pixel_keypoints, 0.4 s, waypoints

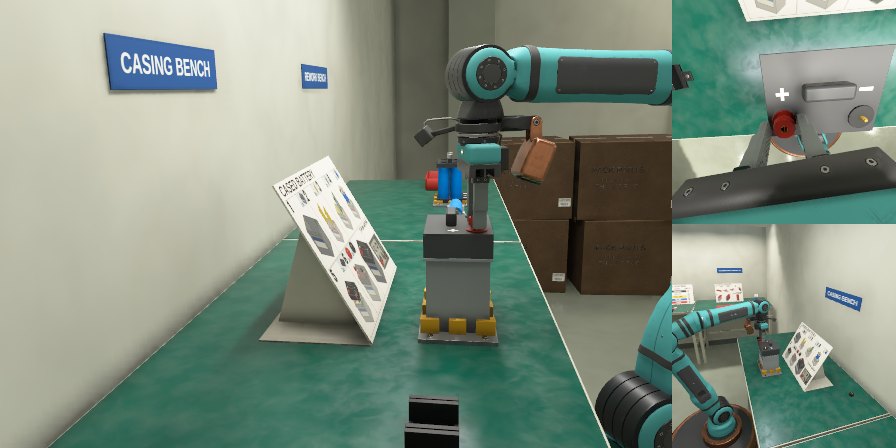R 226 -10 938, 4 98 22, 4 -22 97, 36. Camera 403, -4 -97 -22

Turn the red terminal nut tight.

R640378500640491519637487482
